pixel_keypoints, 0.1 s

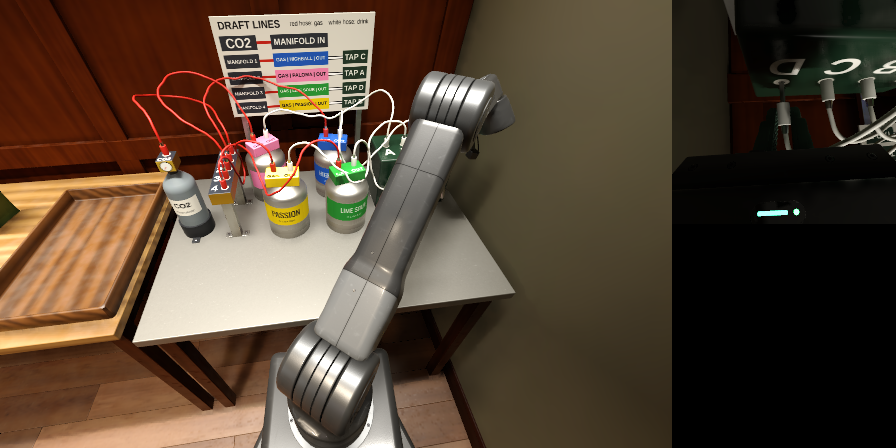R 341 -304 937, -25 -16 95, -95 22 -22, 15. Base. Head -2 45. Camera 697, 0 -71 -71

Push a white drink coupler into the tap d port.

R629353505606361503601362506 B500500500
